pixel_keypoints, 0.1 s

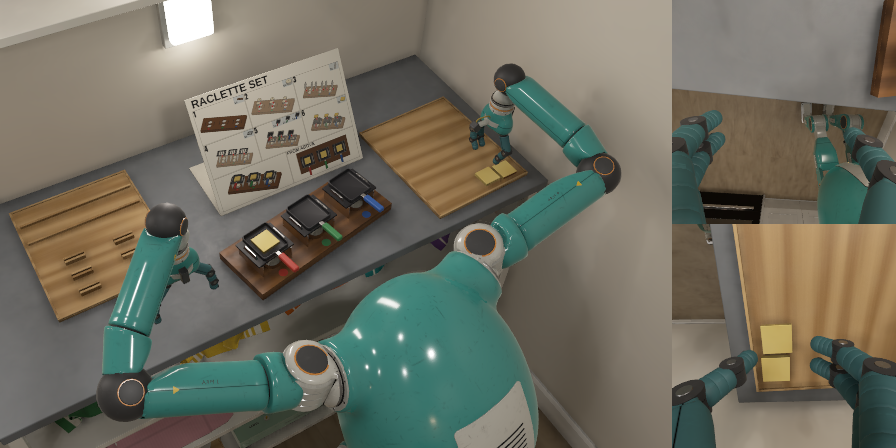R 387 -186 1917, -6 63 77, -56 -66 50, 50, tips 0 -34 145, 12 33 146, -12 33 147. L -305 150 1513, -2 65 76, 82 -42 38, 115, tips 0 67 145, 12 -66 146, -12 -65 146. Base. Camera 1431, 4 -65 -76

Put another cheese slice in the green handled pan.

R662348513662413512642385513t500499500i500500500m500500500 L340555500379586501317634499t500500500i500500500m500500500 B500500500
